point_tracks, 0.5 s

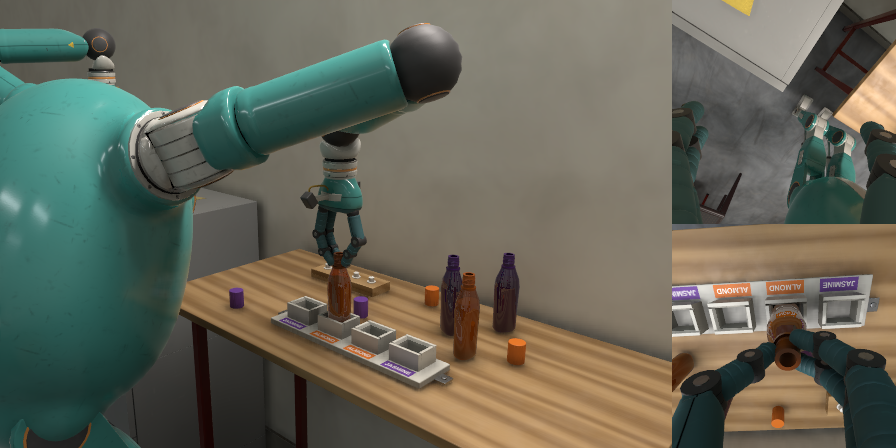R 8 59 1104, 1 97 26, -71 -18 68, 10, tips 0 -14 145, 12 13 146, -12 15 146. L -535 -177 1447, 0 97 26, 97 7 -24, 126, tips 0 75 145, 12 -74 147, -12 -74 147. Base. Camera 501, 0 -97 -26
0: (339.1, 190.5, 1.073)
1: (345.5, 257.9, 1.094)
2: (333.4, 254.3, 1.114)
3: (0.000, -0.014, 0.145)
4: (0.012, 0.013, 0.146)
5: (-0.012, 0.015, 0.146)
10: (102.3, 95.4, 1.416)
11: (134.7, 148.7, 1.429)
12: (80.1, 146.4, 1.465)
13: (0.000, 0.075, 0.145)
14: (0.012, -0.074, 0.147)
15: (-0.012, -0.074, 0.147)
base: (0.000, 0.000, 0.000)

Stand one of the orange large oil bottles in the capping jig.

0: (339.4, 190.8, 1.072)
1: (346.8, 258.5, 1.091)
2: (332.8, 254.3, 1.115)
3: (0.000, -0.017, 0.146)
4: (0.012, 0.016, 0.146)
5: (-0.012, 0.018, 0.146)
10: (102.4, 95.5, 1.416)
11: (134.8, 148.8, 1.429)
12: (80.2, 146.4, 1.465)
